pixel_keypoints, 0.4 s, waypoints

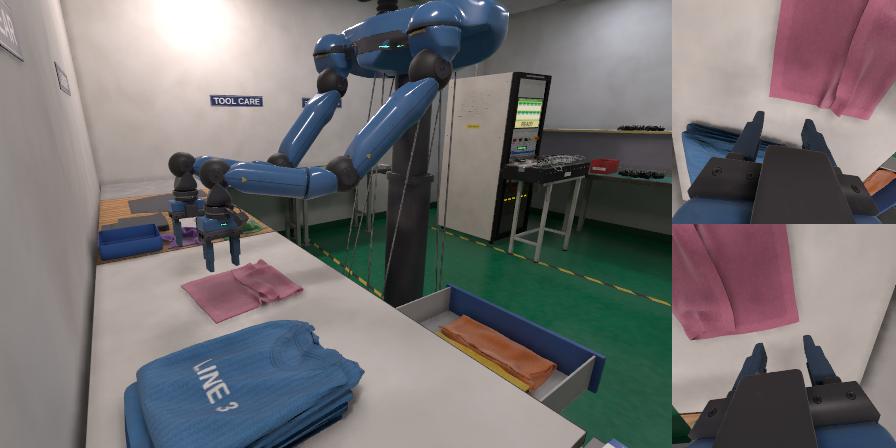R -443 46 1036, -2 96 27, -76 16 -63, 54. L -286 99 862, -2 96 27, 76 -17 63, 55. Base. Camera 1278, -1 -96 -29

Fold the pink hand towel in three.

R355511527370561526346570527 L387544534 B500500500
